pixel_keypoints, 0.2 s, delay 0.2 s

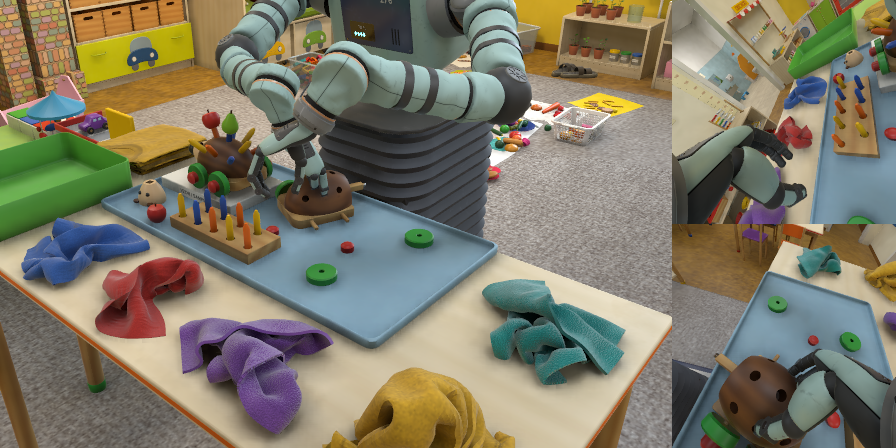R -39 -79 1271, 7 48 88, 45 77 -45, 35, tips 13 4 104, 13 67 105, 5 38 53. L -86 -55 1032, 1 88 47, 99 -8 14, 32, tips 13 -17 105, 20 -61 105, 5 -61 105. Base. Camera 609, -1 -88 -47

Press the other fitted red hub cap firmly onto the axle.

R478391482473414487487454492t500499500i499504500m500500500 L440334499462444500426447499t500501500i500500500m500500500 B500500500
